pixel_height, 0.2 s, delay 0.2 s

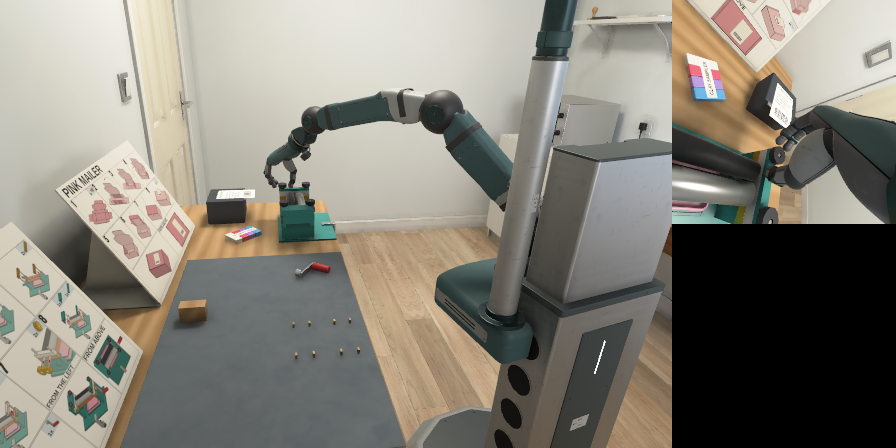R -159 410 1272, 5 96 27, -98 -1 21, 34, tips 15 22 124, 23 71 125, 6 71 125. Base. Camera 527, 0 39 92, 100 -1 0

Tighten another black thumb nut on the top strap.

R282182117502497499494t500505500i500494500m500495500 B500500500
